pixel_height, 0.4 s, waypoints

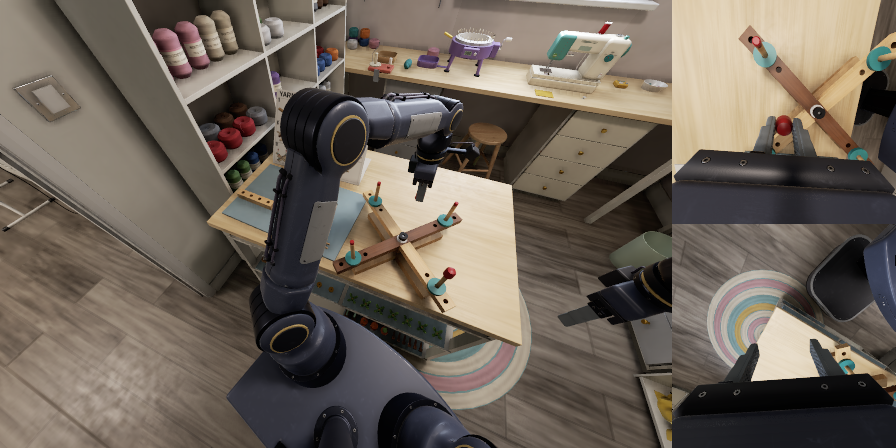R 470 441 113, 0 100 0, -98 0 -22, 70. L 244 467 451, 12 99 -6, -42 -1 -91, 23. Base. Head 37 54. Camera 674, 0 81 59, 100 0 0

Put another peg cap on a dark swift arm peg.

R585313232 L466185238500500499477 B500500500
